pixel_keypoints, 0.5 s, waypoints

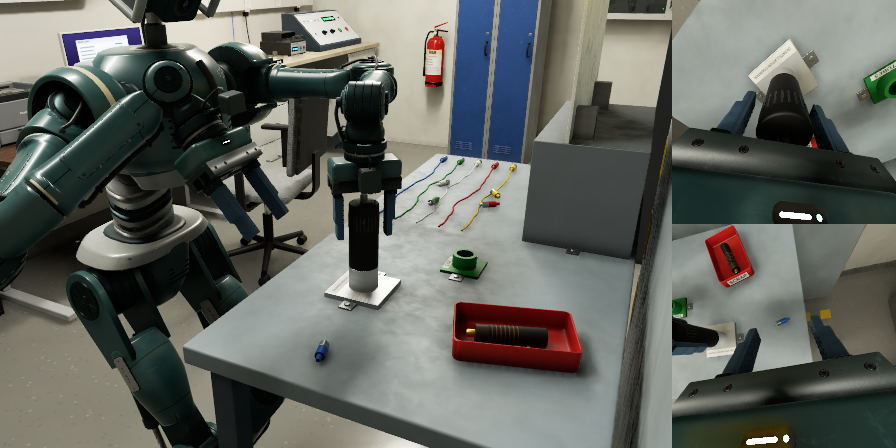R -95 -7 770, 59 81 4, -41 35 -84, 66. L 46 9 970, 1 92 38, 98 -9 18, 70. Base. Camera 494, -1 -92 -38

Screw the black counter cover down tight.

R373380500 L527348478559454481494462476 B500500500
